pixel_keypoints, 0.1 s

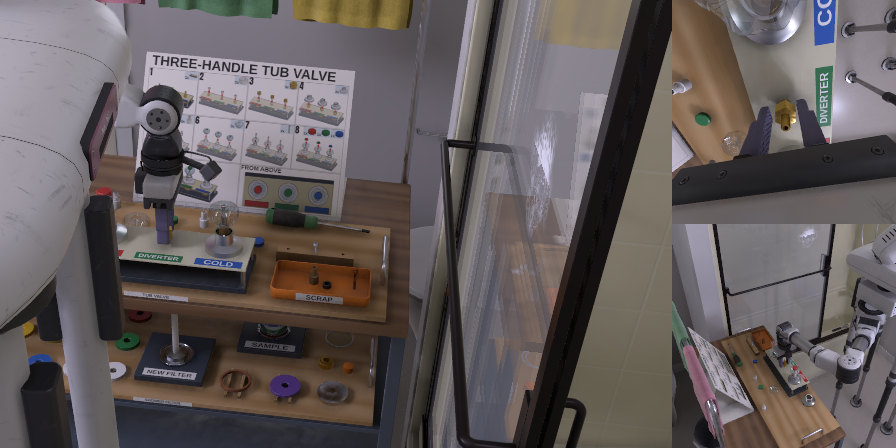R -293 11 1428, -8 85 51, 0 52 -86, 31. Base. Camera 1700, 7 -85 -52

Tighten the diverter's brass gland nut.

R328416500325498498334520502 B500500500
